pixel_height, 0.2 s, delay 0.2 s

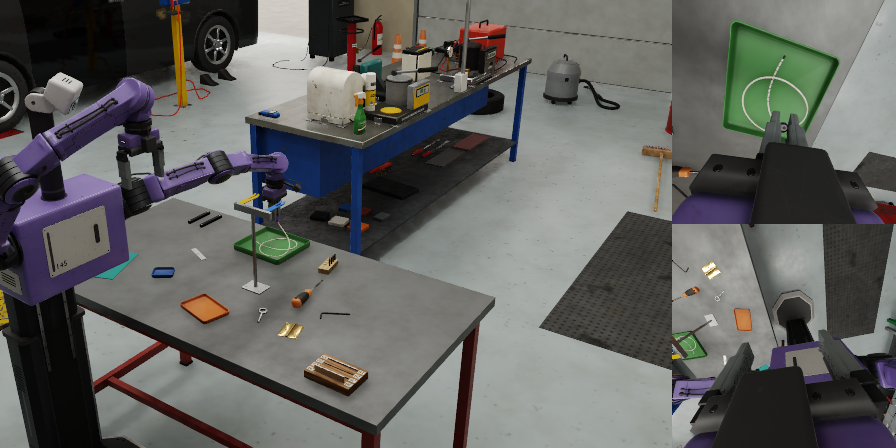R -479 679 1726, 0 100 0, -58 0 -81, 94. L -220 1132 2501, -5 100 2, 48 0 87, 13. Base. Camera 1257, 0 42 91, 100 -1 0

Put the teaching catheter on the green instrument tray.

R142177578 L267228063485487467487 B500500500
